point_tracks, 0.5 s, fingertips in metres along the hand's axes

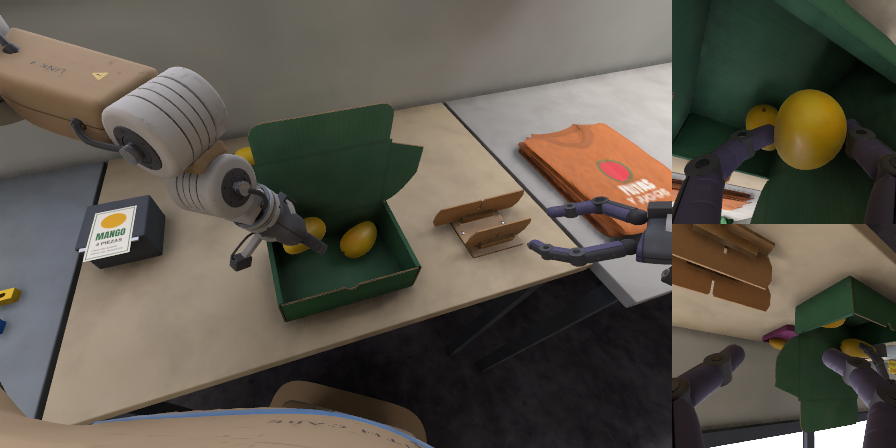R 315 6 434, -59 -3 80, -65 60 -46, 63, tips 0 -40 146, 0 40 147. L -43 28 517, 37 29 88, -75 -47 47, 49, tips 0 53 148, 0 -12 144. Base. Head 13 52. Camera 525, 0 -61 -80
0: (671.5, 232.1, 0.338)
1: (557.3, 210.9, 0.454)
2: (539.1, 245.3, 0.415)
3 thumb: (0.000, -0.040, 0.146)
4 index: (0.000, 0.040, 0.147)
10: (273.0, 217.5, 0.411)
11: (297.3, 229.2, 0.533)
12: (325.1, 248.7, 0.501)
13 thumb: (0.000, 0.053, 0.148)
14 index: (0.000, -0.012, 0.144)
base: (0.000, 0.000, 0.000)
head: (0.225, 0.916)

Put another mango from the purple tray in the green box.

0: (671.8, 232.2, 0.338)
1: (557.5, 210.8, 0.454)
2: (539.2, 245.6, 0.415)
3 thumb: (0.000, -0.041, 0.146)
4 index: (0.000, 0.040, 0.146)
10: (278.4, 239.0, 0.460)
11: (302.1, 246.9, 0.579)
12: (322.1, 261.6, 0.553)
13 thumb: (0.000, 0.044, 0.149)
14 index: (0.000, -0.002, 0.140)
